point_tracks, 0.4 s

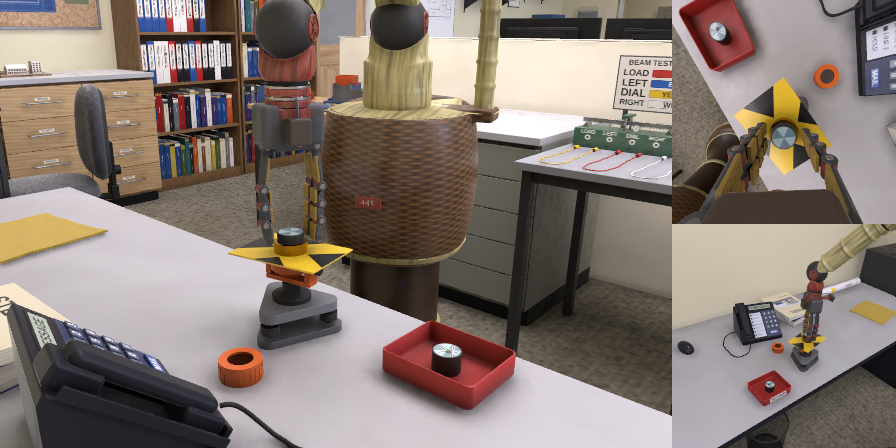R -67 4 890, 0 95 31, -90 13 -41, 55. Camera 441, 0 -95 -30
0: (287.7, 144.5, 0.852)
1: (313.1, 222.3, 0.905)
2: (265.1, 229.1, 0.875)

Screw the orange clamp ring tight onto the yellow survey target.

0: (287.6, 144.3, 0.853)
1: (317.6, 221.4, 0.908)
2: (260.0, 229.6, 0.872)
